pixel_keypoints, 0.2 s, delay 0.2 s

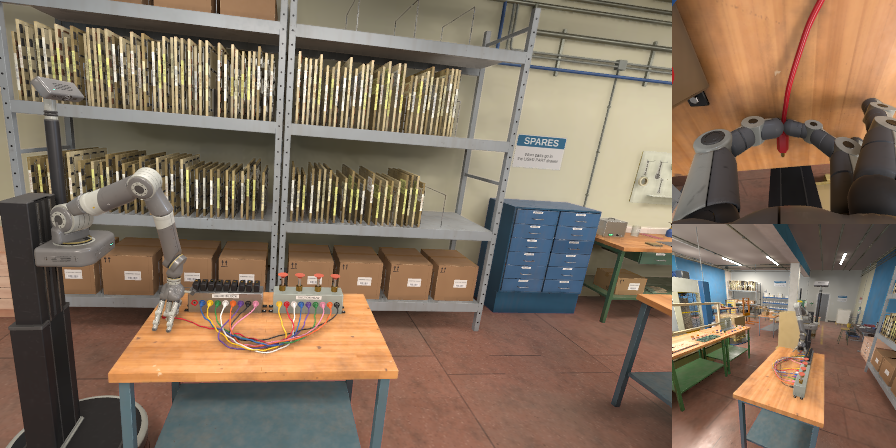R -765 438 1733, -13 97 20, 1 20 -98, 0, tips 0 -13 159, 30 107 170, 0 9 161, -30 108 170. Base. Camera 925, 8 -97 -24

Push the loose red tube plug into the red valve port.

R337593496337629496335631496t500515489i500491505m500475482r500495503 B500500500
